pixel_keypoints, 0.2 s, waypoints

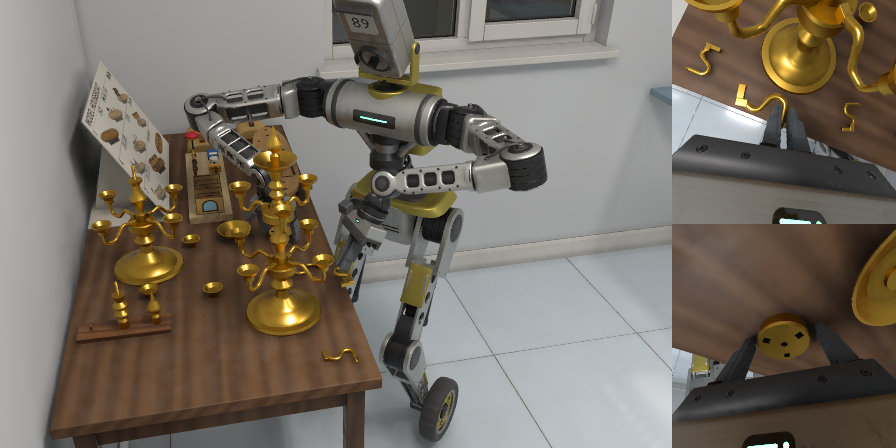R -149 23 1867, 12 73 68, -90 -21 39, 85. L 18 89 1564, -46 85 26, -39 -46 80, 9. Base. Camera 1743, -1 -87 -50

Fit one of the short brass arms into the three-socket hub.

R436463501461519501427506501 L532490500505554498508560502 B500500500
